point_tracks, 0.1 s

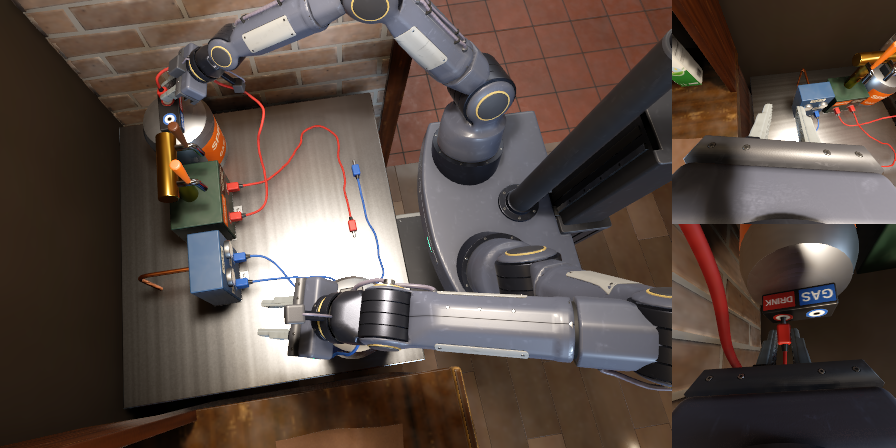R -376 -296 1022, -76 21 61, 3 96 -29, 19. L -106 149 723, -76 14 63, 8 -95 30, 34. Base. Camera 1142, -1 -30 -95
0: (198.0, 68.1, 0.948)
1: (167.3, 82.8, 1.027)
2: (166.0, 97.9, 1.016)
10: (324.9, 316.9, 0.647)
11: (270.2, 300.3, 0.731)
12: (265.8, 334.7, 0.715)
base: (0.000, 0.000, 0.000)

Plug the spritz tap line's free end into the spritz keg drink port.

0: (198.5, 69.8, 0.954)
1: (167.9, 88.0, 1.030)
2: (167.2, 95.8, 1.024)
10: (324.6, 317.0, 0.647)
11: (269.9, 300.4, 0.731)
12: (265.6, 334.8, 0.715)
